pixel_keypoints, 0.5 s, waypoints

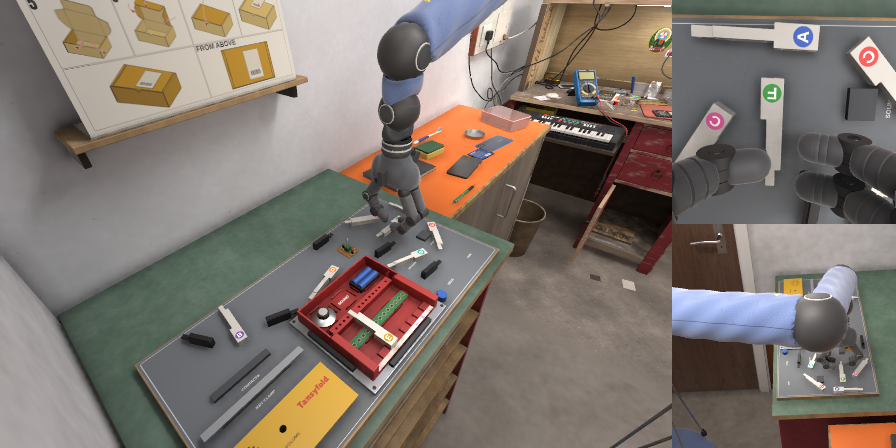R 129 -3 781, 5 80 60, 70 41 -59, 17, tips 0 -21 159, 15 19 160, -15 19 161. Camera 524, -4 -80 -60

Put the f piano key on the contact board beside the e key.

R554434519546496517558505517t500500500i500500500
